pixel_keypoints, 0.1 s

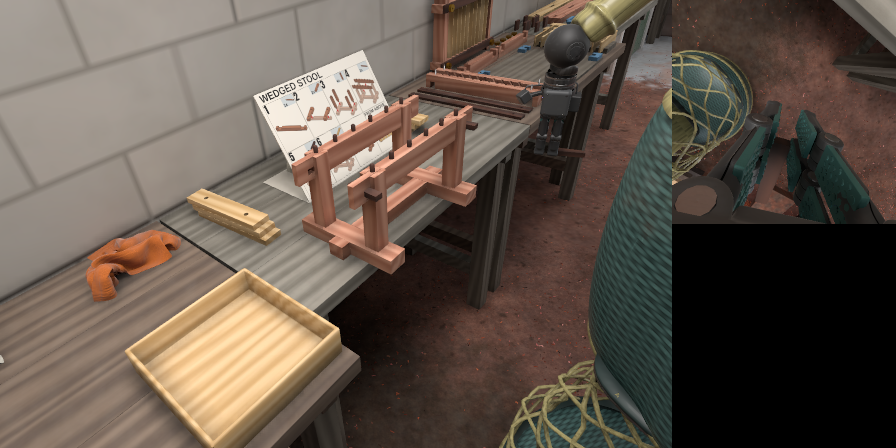R 509 -190 1082, 10 81 59, 41 -57 71, 18. Base. Camera 1438, -10 -80 -59

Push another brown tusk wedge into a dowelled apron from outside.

R719298489709374495710368485
